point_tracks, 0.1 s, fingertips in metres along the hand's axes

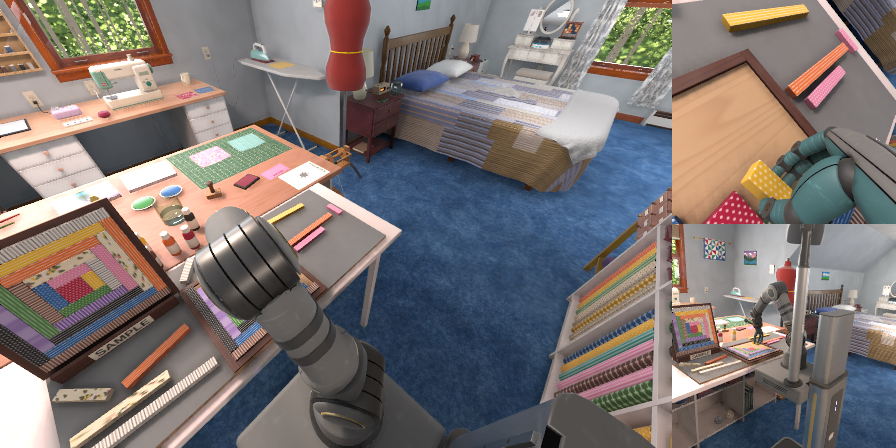R -211 140 725, -25 87 43, 59 -21 78, 18, tips 13 25 104, 20 55 105, 5 56 105. Base. Camera 670, 0 -72 -70
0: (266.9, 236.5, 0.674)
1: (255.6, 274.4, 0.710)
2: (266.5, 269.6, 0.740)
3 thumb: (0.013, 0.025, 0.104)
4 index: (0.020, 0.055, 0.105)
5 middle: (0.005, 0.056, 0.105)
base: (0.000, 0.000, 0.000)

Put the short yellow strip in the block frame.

0: (269.5, 236.7, 0.679)
1: (259.2, 272.9, 0.722)
2: (266.1, 270.2, 0.740)
3 thumb: (0.014, 0.034, 0.102)
4 index: (0.019, 0.050, 0.104)
5 middle: (0.005, 0.051, 0.103)
